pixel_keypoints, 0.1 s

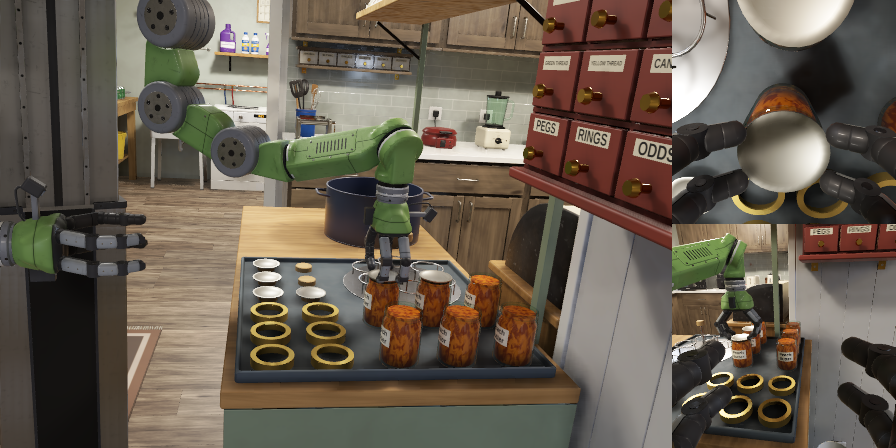R -282 24 791, 96 -1 29, 28 27 -92, 81, tips 18 -49 147, 18 48 147, -18 48 147, -18 -48 147. L 93 99 1083, -6 96 26, 19 27 -94, 50, tips 18 34 134, 18 -32 133, -18 -32 133, -18 33 134. Base. Camera 485, 7 -96 -27

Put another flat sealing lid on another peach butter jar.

R205527500301510498298540503t500500500i500500500m500500500r500500500 L553488501552589498542567503t500502501i500496502m500496503r500502501 B500500500
